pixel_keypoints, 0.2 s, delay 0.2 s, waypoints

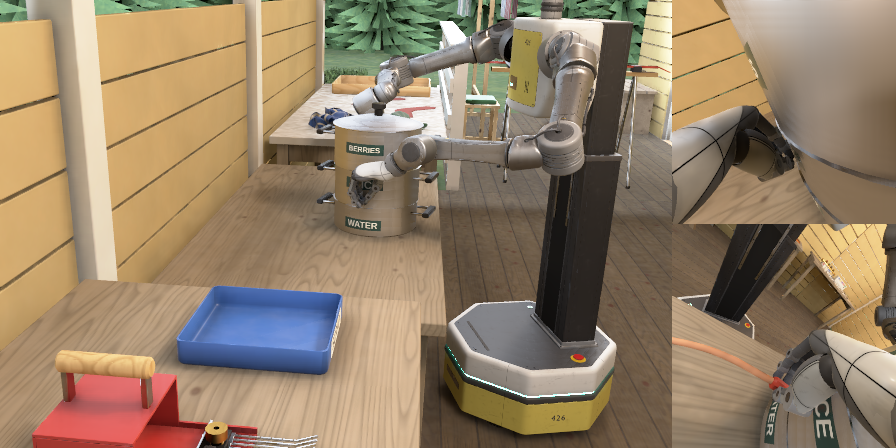R 183 -158 2196, -9 98 18, 92 15 -37, 12, tips 16 34 133, 26 62 136, 8 63 135, -11 46 60. L 74 -66 1925, -16 78 61, 95 29 -13, 0, tips 18 -46 134, 25 -58 136, 6 -54 135, -11 -55 131. Base. Camera 660, 2 -95 -32

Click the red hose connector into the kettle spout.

R562365501555422500561423502t507549472i494472486m497476486r500500500 L533409496528465496522462496t500498499i500502500m500500500r500499500 B500500500
